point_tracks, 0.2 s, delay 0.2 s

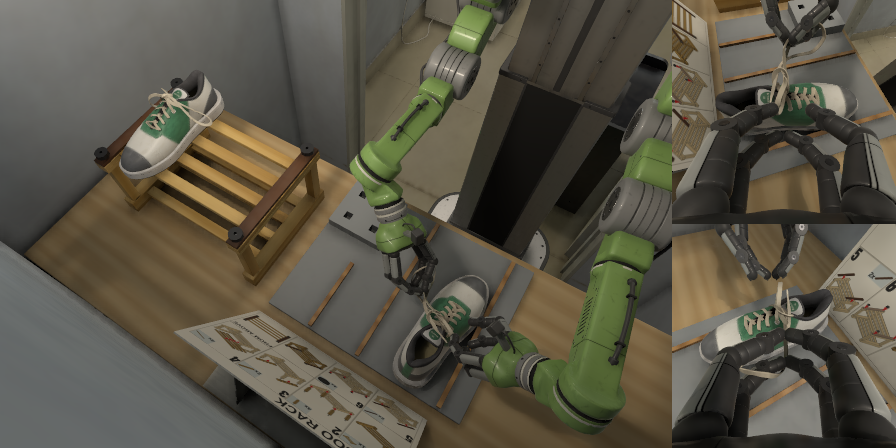R 161 122 943, 35 91 24, -87 41 -26, 0, tips 18 -5 144, 18 8 143, -18 7 145, -18 -5 142. L 241 216 887, -40 -8 91, 77 -57 29, 29, tips 19 31 147, 18 -14 147, -18 -8 147, -18 8 146. Base. Camera 1024, -4 -49 -87
0: (397.4, 230.3, 0.914)
1: (421.0, 283.1, 0.946)
2: (412.6, 287.6, 0.941)
3: (0.018, -0.005, 0.144)
4: (0.018, 0.008, 0.143)
5: (-0.018, 0.007, 0.145)
6: (-0.018, -0.005, 0.142)
10: (513.8, 362.6, 0.777)
11: (474.8, 331.6, 0.894)
12: (456.5, 348.7, 0.880)
13: (0.019, 0.031, 0.147)
14: (0.018, -0.014, 0.147)
15: (-0.018, -0.008, 0.147)
16: (-0.018, 0.008, 0.146)
base: (0.000, 0.000, 0.000)

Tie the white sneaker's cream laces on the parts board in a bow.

0: (397.1, 230.2, 0.915)
1: (420.7, 283.0, 0.946)
2: (412.3, 287.5, 0.941)
3: (0.018, 0.004, 0.140)
4: (0.018, -0.004, 0.137)
5: (-0.018, -0.003, 0.140)
6: (-0.018, 0.002, 0.139)
10: (496.1, 365.5, 0.767)
11: (467.9, 341.2, 0.888)
12: (447.6, 356.5, 0.876)
13: (0.019, 0.031, 0.146)
